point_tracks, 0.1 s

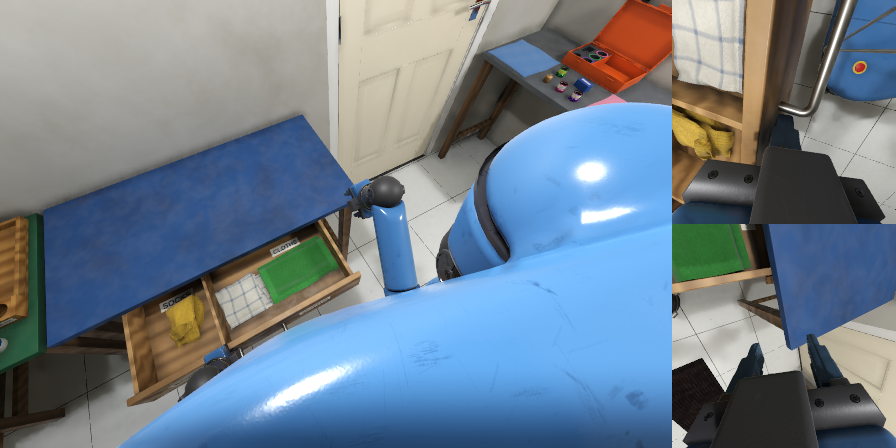R 55 -64 787, -25 3 97, -43 -90 -9, 60. L -300 384 741, -15 22 96, 48 87 -13, 0. Base. Camera 1544, 0 -47 -88
0: (367.4, 197.4, 0.671)
1: (358.5, 213.8, 0.791)
2: (347.5, 190.4, 0.784)
10: (219.3, 369.3, 0.626)
11: (232.7, 359.1, 0.740)
12: (229.8, 352.6, 0.742)
base: (0.000, 0.000, 0.000)

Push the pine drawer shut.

0: (367.1, 197.2, 0.672)
1: (358.3, 213.8, 0.791)
2: (347.2, 190.2, 0.785)
10: (215.6, 354.9, 0.646)
11: (227.7, 343.8, 0.762)
12: (224.7, 337.6, 0.763)
